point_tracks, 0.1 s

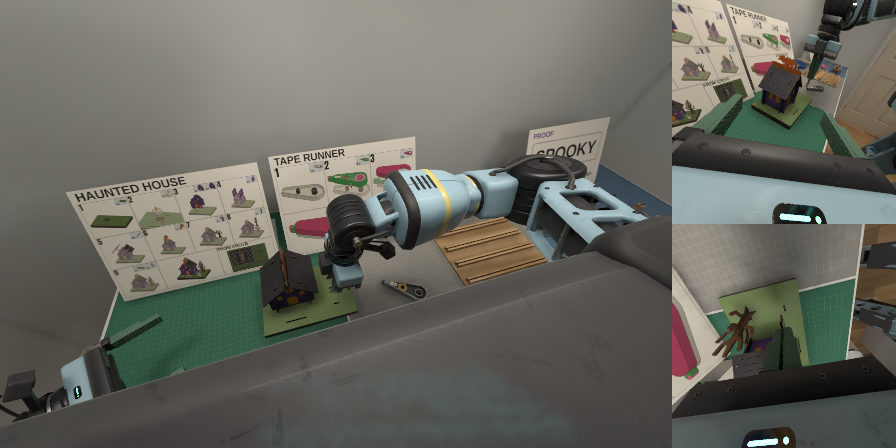R 3 135 548, -10 66 74, 27 74 -62, 2. L -302 216 424, 72 -43 55, 69 56 -46, 109. Base. Camera 624, 0 -65 -76
0: (342.6, 252.2, 0.459)
1: (335.1, 278.1, 0.554)
2: (337.6, 286.6, 0.541)
10: (75.2, 402.1, 0.359)
11: (178.2, 376.8, 0.394)
12: (152.1, 318.1, 0.454)
base: (0.000, 0.000, 0.000)

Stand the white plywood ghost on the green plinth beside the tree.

0: (342.3, 260.8, 0.482)
1: (334.8, 284.4, 0.578)
2: (337.1, 292.2, 0.565)
10: (74.9, 402.3, 0.358)
11: (178.0, 376.9, 0.394)
12: (151.9, 318.2, 0.454)
